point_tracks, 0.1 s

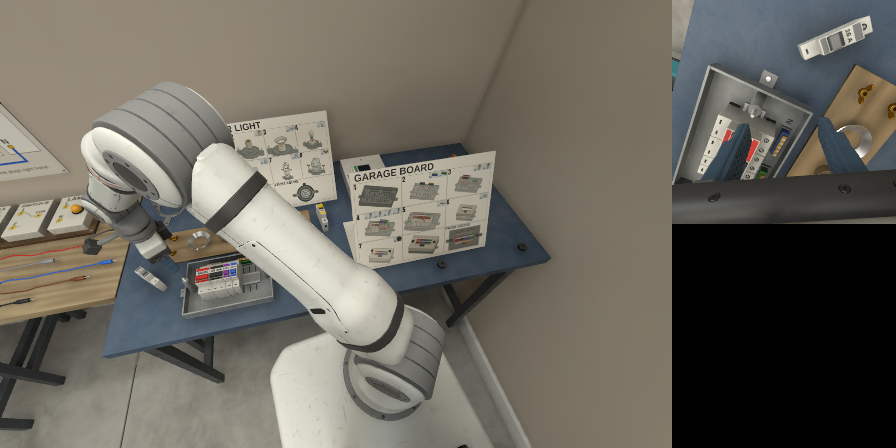R -430 91 715, 1 61 80, -69 -57 44, 62. Base. Head -19 53. Camera 758, 0 -60 -80
0: (140.8, 231.4, 0.620)
1: (174.0, 268.9, 0.697)
2: (160.5, 248.8, 0.734)
base: (0.000, 0.000, 0.000)
head: (-0.335, 0.922)

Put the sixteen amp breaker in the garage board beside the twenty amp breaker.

0: (117.1, 232.8, 0.623)
1: (155.5, 267.9, 0.704)
2: (136.9, 251.9, 0.733)
